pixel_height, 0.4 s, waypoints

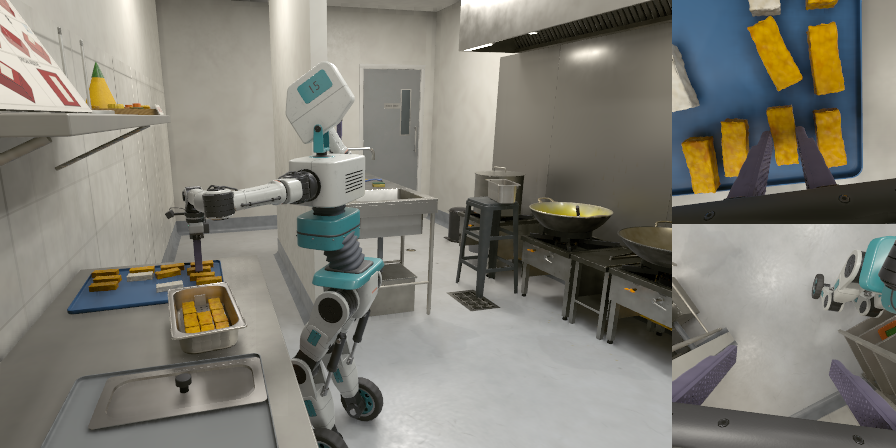R -14 132 2231, 0 100 0, -42 0 -91, 128. L -499 524 1549, -1 100 0, -32 0 95, 33. Base. Camera 555, 0 23 97, 100 1 0

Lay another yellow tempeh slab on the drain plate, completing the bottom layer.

L197252085500502500498 B500500500
